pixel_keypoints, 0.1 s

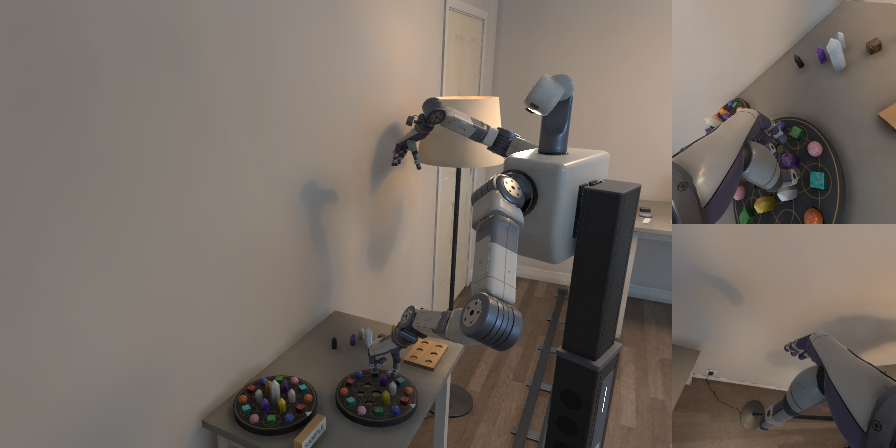R 258 -218 1737, 2 95 30, -66 -21 72, 96, tips 15 -12 123, 21 106 124, 4 106 125, -13 107 122, -28 104 102. L 141 431 1390, 3 95 30, 86 13 -49, 27, tips 15 -17 125, 16 -76 126, 7 -44 74, -10 -40 66, -21 -39 60. Camera 886, -2 -95 -30

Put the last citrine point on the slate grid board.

R569361500581413500557407500 L549648529554703530542698526t500500500i500500500m500500501r500500500l501500499
